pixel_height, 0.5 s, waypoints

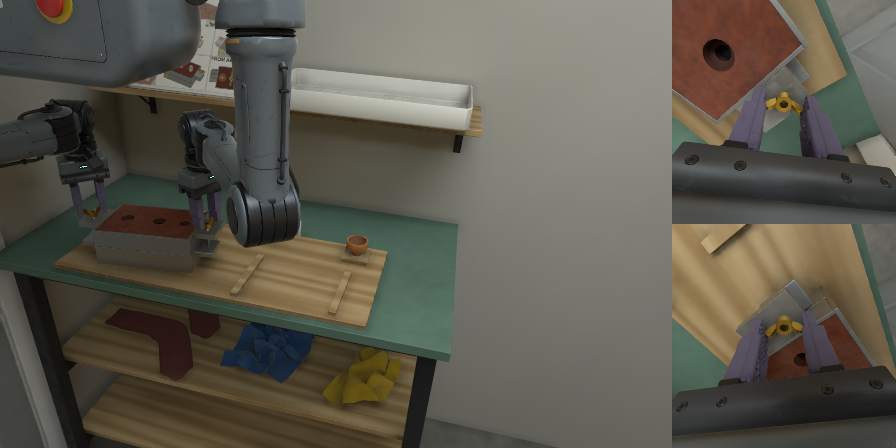R -261 526 973, 0 100 0, -57 0 -82, 37. L -527 525 1000, 0 100 0, -84 0 -54, 37. Base. Camera 651, 3 47 88, 100 -5 0

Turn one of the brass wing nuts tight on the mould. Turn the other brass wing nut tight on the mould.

R206219123500523500463 L090208123500523500490 B500500500
